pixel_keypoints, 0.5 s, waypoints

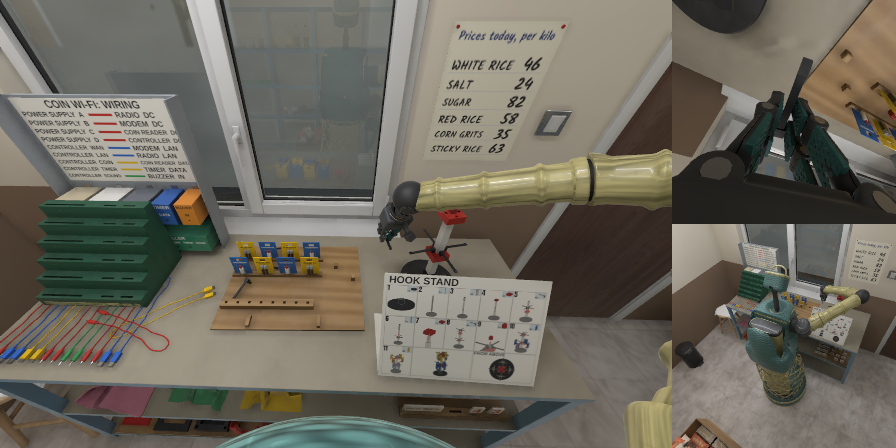R 168 32 845, -10 43 90, -98 13 -16, 13. Base. Camera 772, 0 -78 -63

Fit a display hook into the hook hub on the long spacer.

R616438334600478345594480347 B500500500
